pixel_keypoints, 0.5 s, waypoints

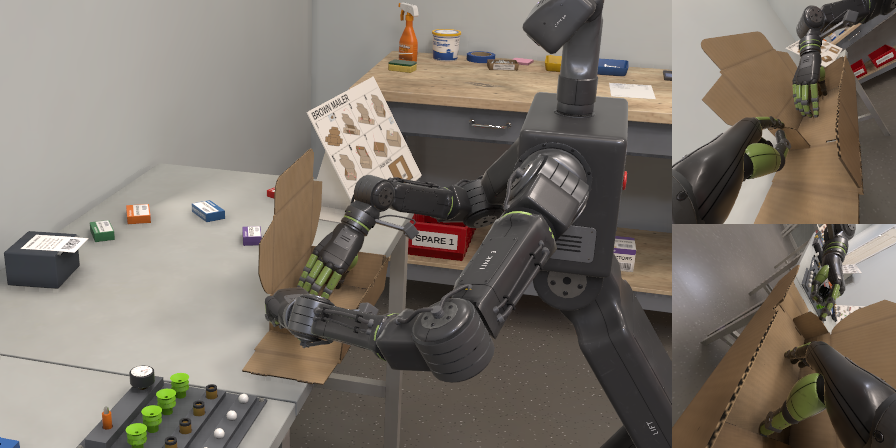R -17 139 1949, -35 82 46, -38 32 -87, 96, tips 17 -8 124, 22 107 124, 4 106 125, -13 107 122, -28 105 102. L -75 193 1738, -15 65 75, 23 76 -61, 0, tips 33 -78 94, 30 -114 120, 5 -40 64, -10 -38 59, -22 -37 54. Base. Camera 1704, 1 -93 -36

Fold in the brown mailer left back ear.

R511531503501588502480619504t504502500i499502498m500500500r500500500l499500500 L465605502458674501456660501t500500500i498521506m500500500r500500500l500500500 B500500500
